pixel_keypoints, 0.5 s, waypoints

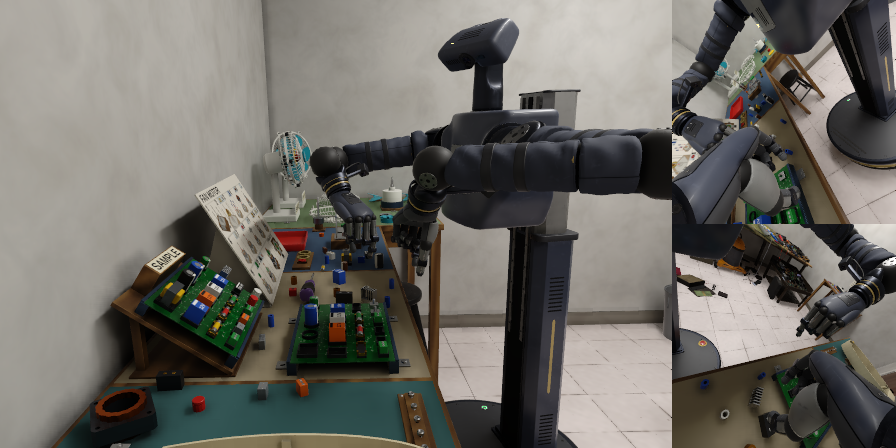R 57 59 1026, 4 98 22, 61 15 -78, 27, tips 15 18 124, 15 75 125, 6 44 74, -10 40 66, -21 39 60. L 160 78 882, -9 97 21, 1 21 -98, 25, tips 15 -19 124, 15 -75 126, 6 -43 74, -10 -40 66, -21 -40 59. Base. Camera 401, -3 -98 -21

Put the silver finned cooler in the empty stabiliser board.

R528506503522580497537585507t500500500m500500500r500500500l500500500 L592471470594568473588559468t500500500i500500500m500500500r500500499l500500500 B500500500
